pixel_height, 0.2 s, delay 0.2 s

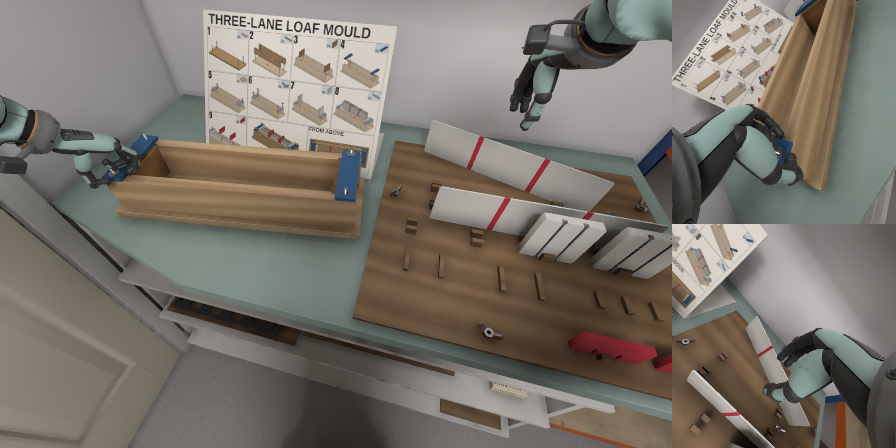R 273 233 409, 0 100 0, 18 0 98, 36, tips 12 15 104, 18 64 105, 3 64 105. L -398 374 423, 0 100 0, -71 0 -70, 16, tips 14 -19 91, 14 -59 91, 5 -37 62. Base. Head 0 40. Camera 465, 0 76 64, 100 0 0

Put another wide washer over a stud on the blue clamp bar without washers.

R521112232500500500501t500500500 L118175111500488500501t500500500i500500500m499501500 B500500500 E500500
